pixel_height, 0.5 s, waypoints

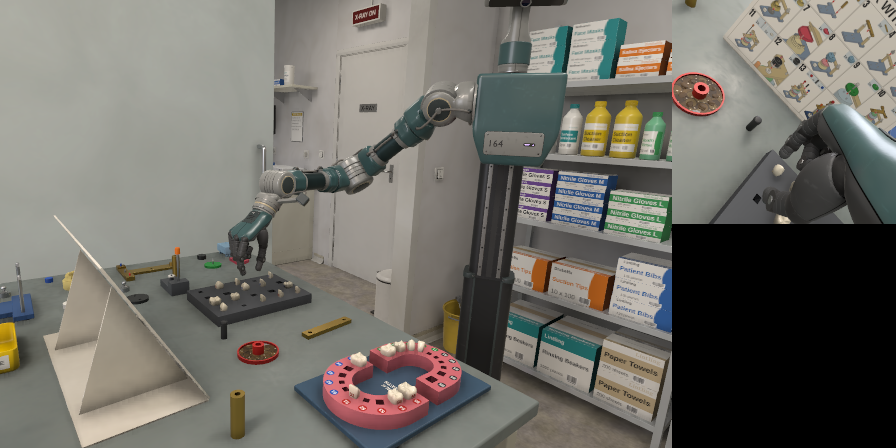R -191 327 983, 0 100 -2, -58 -2 -81, 20, tips 15 22 124, 15 71 125, 6 44 74, -10 40 66, -22 39 59. Base. Camera 459, 1 21 98, 100 -4 0

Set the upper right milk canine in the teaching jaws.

R219267086500531500501t500501500i500500500m500500500r500500500l500500500 B500500500
